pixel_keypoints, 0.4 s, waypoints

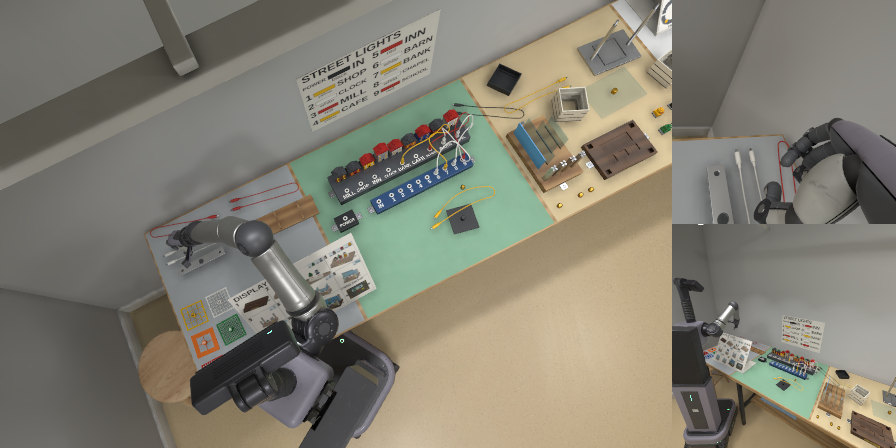R -496 88 1565, -2 50 87, -92 -35 18, 11, tips 15 23 91, 14 55 92, 6 37 63, -8 34 56. Base. Camera 1687, -9 -27 -96

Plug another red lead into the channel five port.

R360494535361528526357521526t500500500i500500500m500500499r500500500 B500500500
